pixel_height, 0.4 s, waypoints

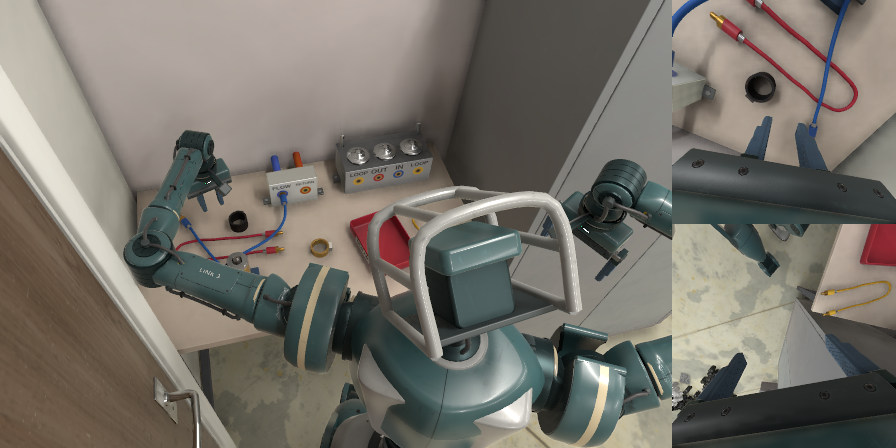R 444 790 519, 7 99 7, -64 -1 77, 110. L -306 1011 809, -2 100 3, -86 -1 -51, 34. Base. Camera 1107, 1 81 59, 100 -1 0

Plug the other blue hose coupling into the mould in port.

R573251317 L180207076501483501500 B500500500
